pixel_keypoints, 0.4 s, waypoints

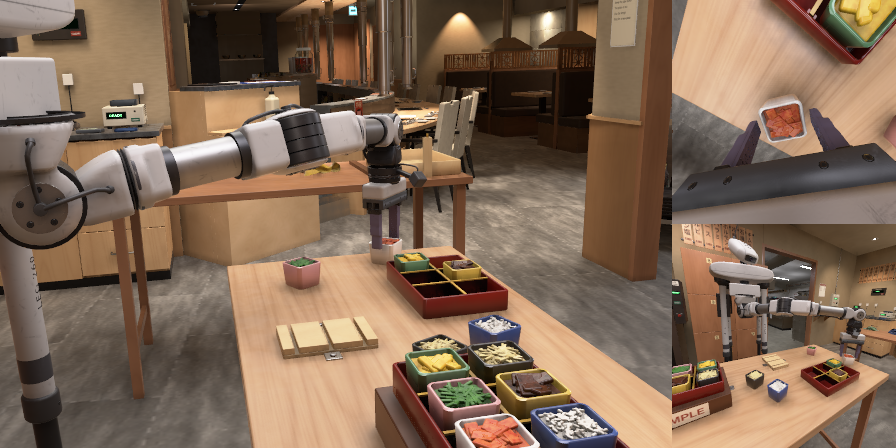R 103 30 1354, 4 97 24, -50 22 -83, 70. Base. Camera 405, -3 -97 -24

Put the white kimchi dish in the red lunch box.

R547438501558515501539531501 B500500500
